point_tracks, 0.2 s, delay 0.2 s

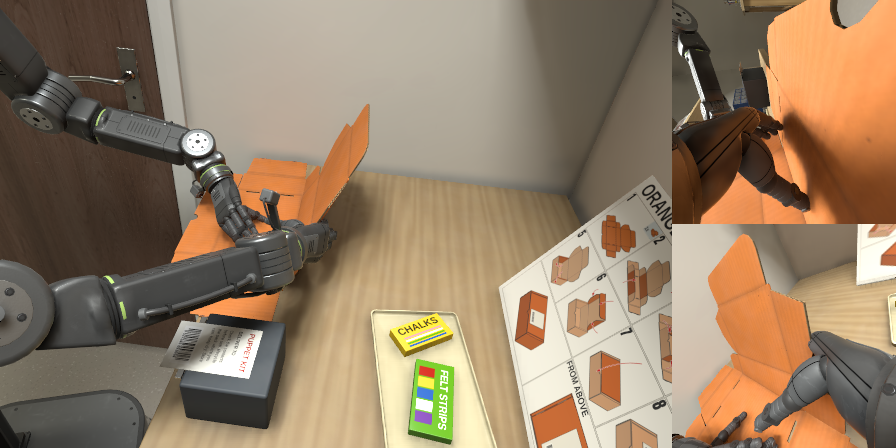R -64 -1 814, -36 -25 90, 92 7 38, 81, tips 12 -11 103, 17 88 104, 3 90 105, -11 90 102, -24 88 86. L -156 20 921, 74 59 31, 8 -54 84, 81, tips 8 12 101, 17 -88 104, 3 -90 105, -11 -90 102, -24 -88 86. Base. Camera 1442, 7 -79 -60
0: (320.6, 241.9, 0.705)
1: (268.8, 220.1, 0.794)
2: (324.7, 224.1, 0.833)
3: (0.012, -0.011, 0.103)
4: (0.017, 0.088, 0.104)
5: (0.003, 0.090, 0.105)
6: (-0.011, 0.090, 0.102)
7: (-0.024, 0.088, 0.086)
10: (203.4, 195.5, 0.883)
11: (260.2, 219.6, 0.963)
12: (248.7, 248.6, 0.879)
13: (0.008, 0.012, 0.101)
14: (0.017, -0.088, 0.104)
15: (0.003, -0.090, 0.105)
16: (-0.011, -0.090, 0.102)
17: (-0.024, -0.088, 0.086)
base: (0.000, 0.000, 0.000)

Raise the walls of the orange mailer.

0: (296.3, 217.0, 0.698)
1: (244.2, 224.6, 0.788)
2: (300.6, 214.7, 0.828)
3: (0.012, -0.012, 0.103)
4: (0.018, 0.089, 0.104)
10: (203.7, 197.9, 0.887)
11: (259.6, 223.0, 0.964)
12: (248.7, 250.2, 0.885)
13: (0.016, 0.006, 0.103)
14: (0.025, -0.087, 0.105)
